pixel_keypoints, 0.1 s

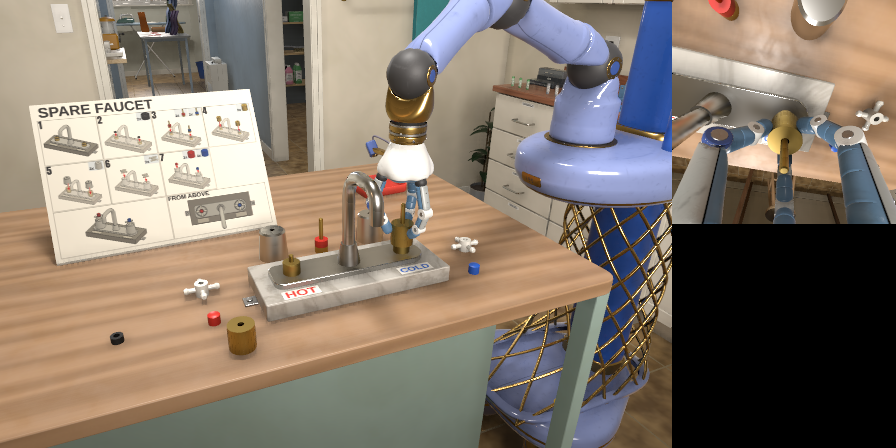R 113 3 871, 0 91 41, 100 -2 7, 33, tips 0 -23 146, 23 12 146, -21 13 146. Base. Camera 1290, -1 -91 -41

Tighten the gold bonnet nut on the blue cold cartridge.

R570399499554497509575503489t500513495i483493493m514490493 B500500500
